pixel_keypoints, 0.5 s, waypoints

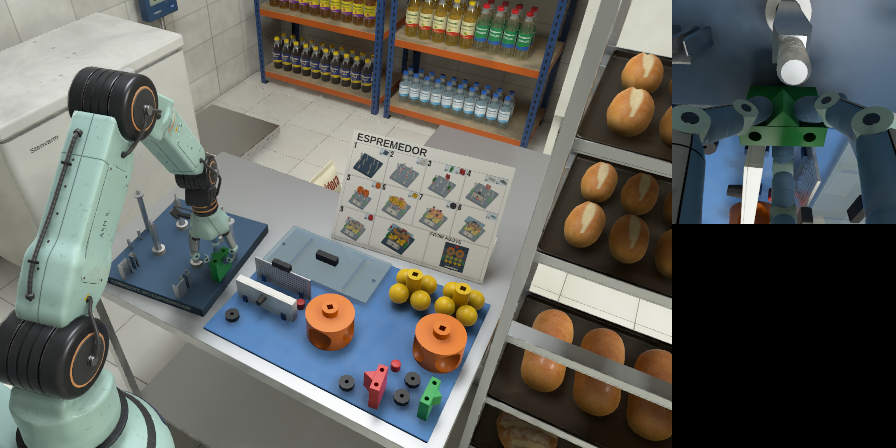R -290 80 1331, 4 76 65, 76 -44 47, 23, tips 0 -19 145, 15 8 144, -21 11 146. Base. Camera 1022, 1 -75 -66

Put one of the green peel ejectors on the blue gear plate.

R372491500372556498391539503t500492501i507505501m496503500
